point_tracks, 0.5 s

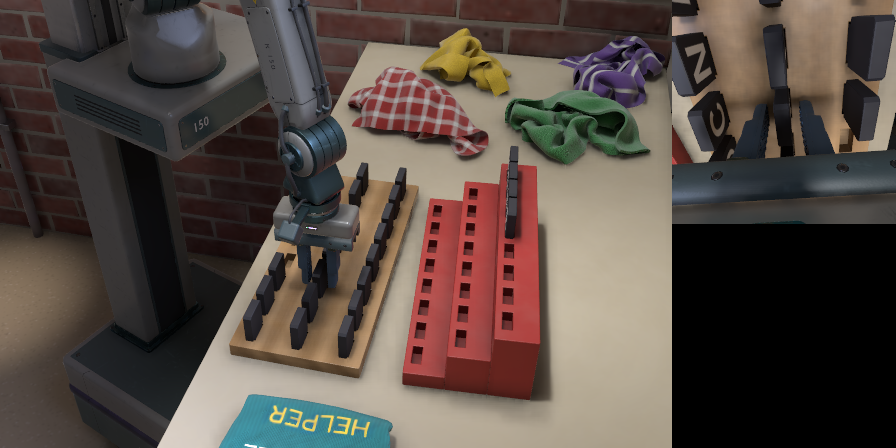R -23 75 1171, 3 79 61, -96 -14 23, 28. Base. Camera 821, -3 -79 -61
0: (315.0, 208.4, 1.097)
1: (334.9, 277.3, 1.165)
2: (303.2, 272.3, 1.176)
base: (0.000, 0.000, 0.000)

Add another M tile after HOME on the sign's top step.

0: (314.6, 201.8, 1.091)
1: (325.3, 270.1, 1.162)
2: (312.0, 267.9, 1.167)
